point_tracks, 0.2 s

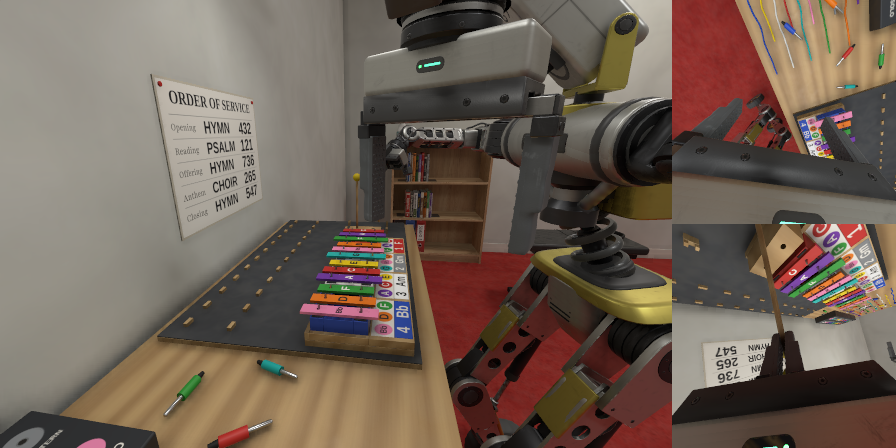R 110 -140 931, -61 72 -33, 64 20 -74, 6. L 79 -5 238, 3 96 29, -72 -18 67, 110. Base. Camera 351, -3 -96 -29
0: (391.7, 153.1, 0.971)
1: (367.5, 177.6, 0.941)
2: (373.5, 178.3, 0.922)
10: (447.2, 46.6, 0.203)
11: (369.6, 205.3, 0.282)
12: (529.3, 234.1, 0.195)
base: (0.000, 0.000, 0.000)

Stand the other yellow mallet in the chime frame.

0: (392.2, 156.3, 0.970)
1: (369.4, 174.7, 0.912)
2: (374.8, 175.2, 0.899)
10: (447.0, 46.8, 0.203)
11: (369.4, 205.4, 0.282)
12: (529.1, 234.4, 0.195)
